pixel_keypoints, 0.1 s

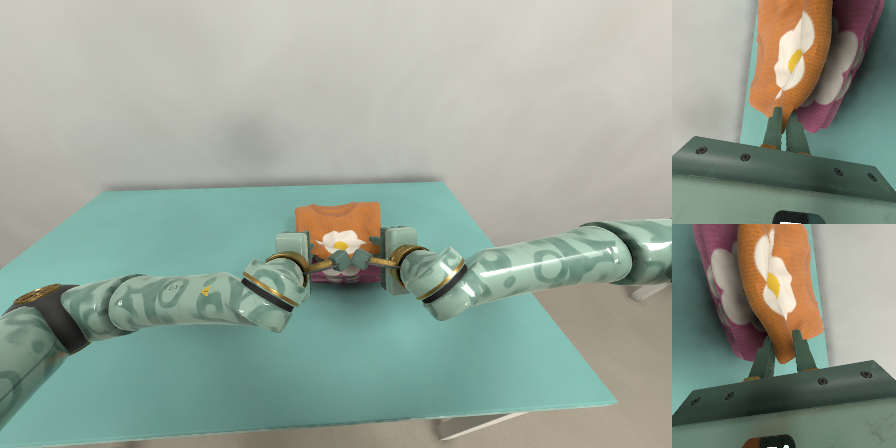R 85 51 485, -24 -11 96, -4 -99 -12, 24. L -59 57 475, 11 -13 98, 4 99 13, 8. Base. Head -3 41. Camera 461, 0 -75 -66

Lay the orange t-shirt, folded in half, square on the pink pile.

R571555496542555500541510495 L454567500472546499471531501 B500500500
